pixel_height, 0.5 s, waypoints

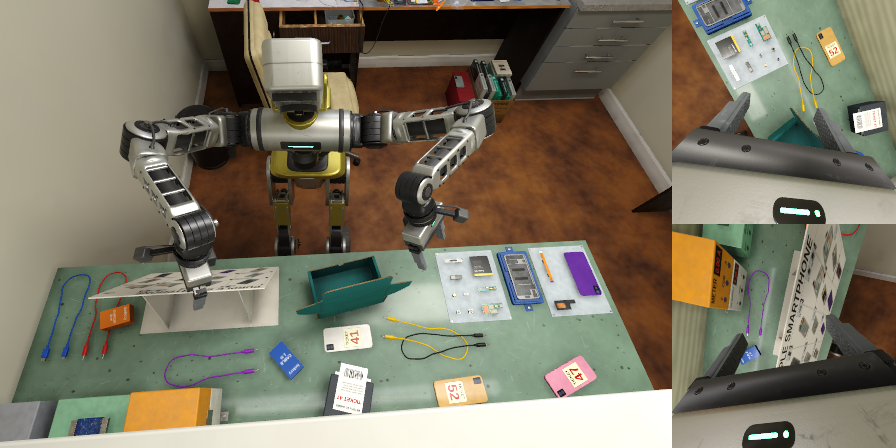R -312 723 225, -34 92 -17, -47 -1 88, 110. L 254 732 315, 39 88 -27, -57 0 -82, 89. Base. Camera 1056, 2 89 46, 100 -3 0

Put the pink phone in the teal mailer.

R130250308510481486500 L431249324
